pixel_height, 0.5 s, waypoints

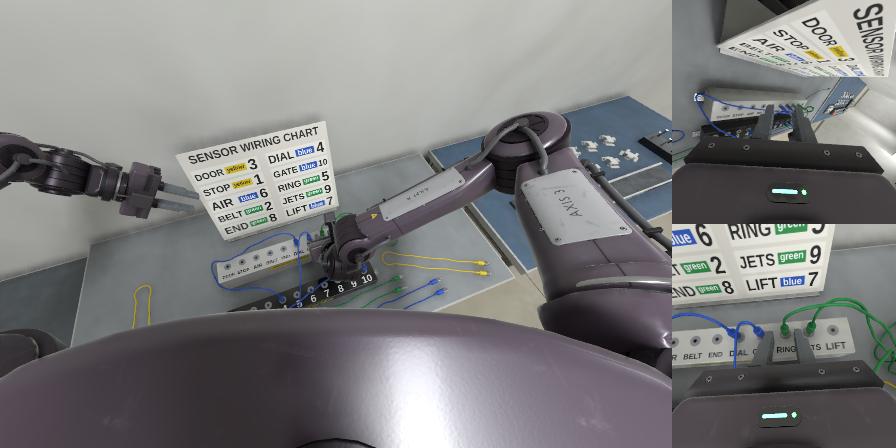R -34 593 296, -24 70 67, 94 0 34, 28. L -361 460 325, 66 72 22, 53 -65 54, 28. Base. Head 0 60. Camera 707, 0 87 49, 100 0 0

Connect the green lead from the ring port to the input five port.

R334208212491527515500 L190201247500500500500 B500500500 E499500
